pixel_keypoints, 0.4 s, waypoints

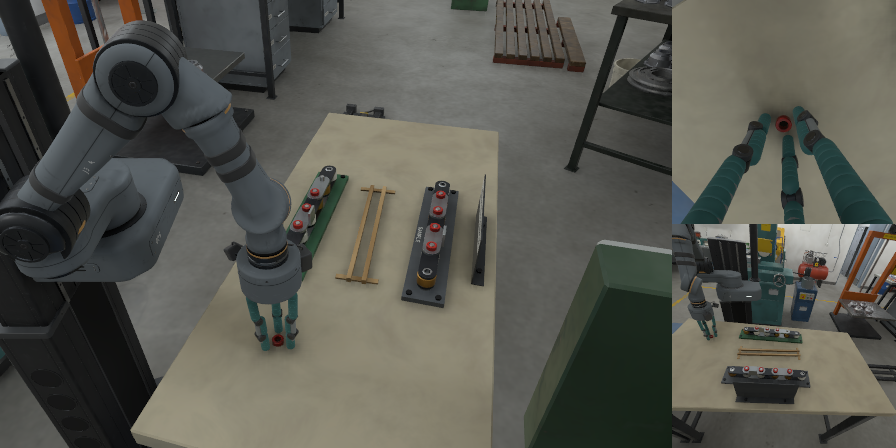R -105 204 895, 0 78 62, -7 -62 78, 36. Base. Camera 1581, -1 -78 -62

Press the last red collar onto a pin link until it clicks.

R436596501441677510442656490 B500500500
